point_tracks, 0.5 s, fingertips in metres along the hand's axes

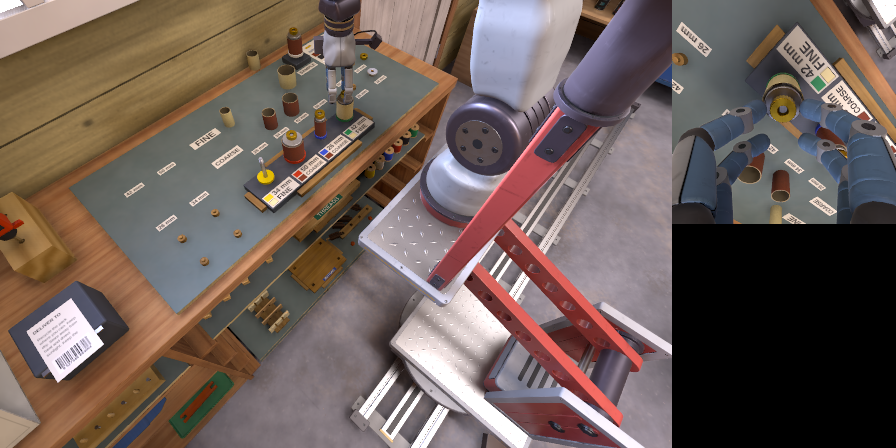R 6 -323 769, 0 50 87, 9 87 -49, 29, tips 19 -23 146, 18 22 146, -18 22 146, -18 -22 146. Base. Camera 1444, 1 -49 -87
0: (337.9, 42.6, 0.665)
1: (336.5, 84.8, 0.781)
2: (338.4, 98.0, 0.757)
3 thumb: (0.019, -0.023, 0.146)
4 index: (0.018, 0.022, 0.146)
5 middle: (-0.018, 0.022, 0.146)
6 ring: (-0.018, -0.022, 0.146)
base: (0.000, 0.000, 0.000)

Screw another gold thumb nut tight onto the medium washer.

0: (339.5, 44.4, 0.661)
1: (333.0, 87.8, 0.775)
2: (344.5, 98.9, 0.754)
4 index: (0.018, 0.023, 0.146)
base: (0.000, 0.000, -0.001)
